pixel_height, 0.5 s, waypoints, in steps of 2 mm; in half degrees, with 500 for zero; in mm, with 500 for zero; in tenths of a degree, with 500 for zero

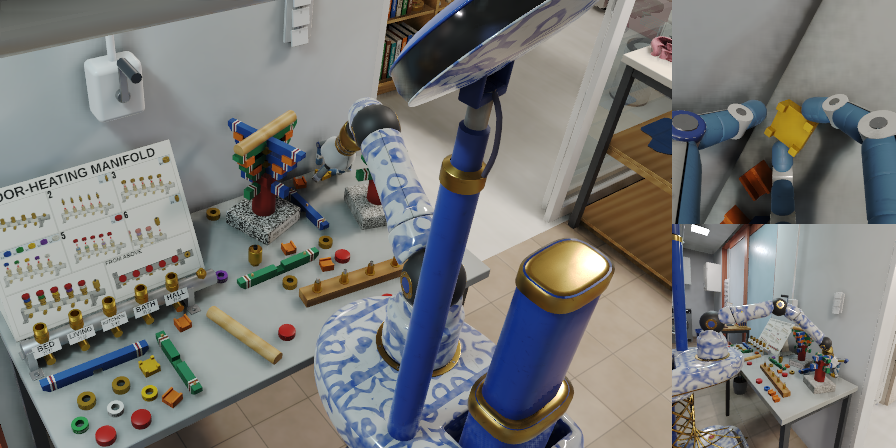R 71 1202 1646, -31 84 44, 45 54 -71, 33, tips 0 -24 145, 22 11 146, -23 11 146. Base. Camera 1964, 6 64 76, 100 -9 0

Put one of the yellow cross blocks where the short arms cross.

R323164388500500500485t500500500i496499499m504499499 B500500500
